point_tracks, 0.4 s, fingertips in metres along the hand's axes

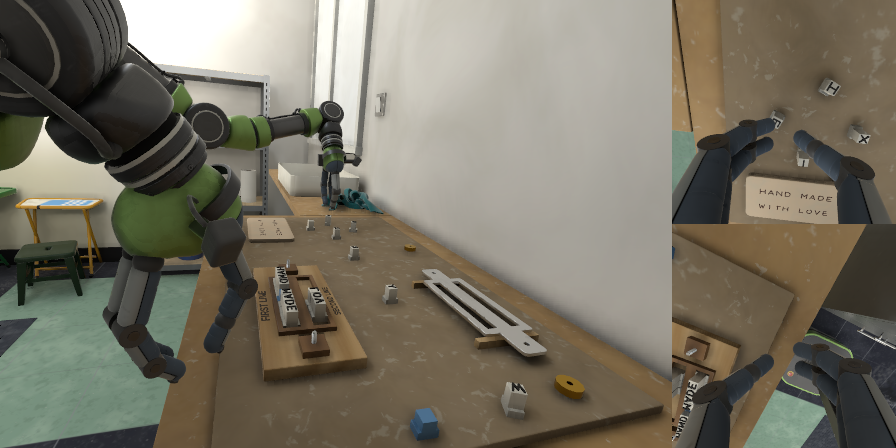R -121 102 281, -7 96 27, -70 15 -70, 21, tips 0 -20 145, 12 18 147, -12 19 147. L -14 -65 961, -5 95 31, 27 31 -91, 20, tips 0 19 145, 12 -18 147, -12 -18 147. Base. Camera 1080, 7 -96 -27
0: (182.5, 204.8, 0.249)
1: (214.0, 335.0, 0.296)
2: (164.7, 355.0, 0.267)
3 thumb: (0.000, -0.020, 0.145)
4 index: (0.012, 0.018, 0.147)
5 middle: (-0.012, 0.019, 0.147)
10: (332.0, 158.0, 0.924)
11: (331.8, 202.1, 0.943)
12: (328.1, 198.6, 0.980)
13 thumb: (0.000, 0.019, 0.145)
14 index: (0.012, -0.018, 0.147)
15 middle: (-0.012, -0.018, 0.147)
base: (0.000, 0.000, 0.000)

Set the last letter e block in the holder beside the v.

0: (182.5, 204.9, 0.249)
1: (213.9, 335.2, 0.296)
2: (164.7, 355.1, 0.267)
10: (329.6, 163.9, 0.941)
11: (328.3, 207.1, 0.960)
12: (324.9, 203.3, 0.996)
15 middle: (-0.012, -0.018, 0.146)
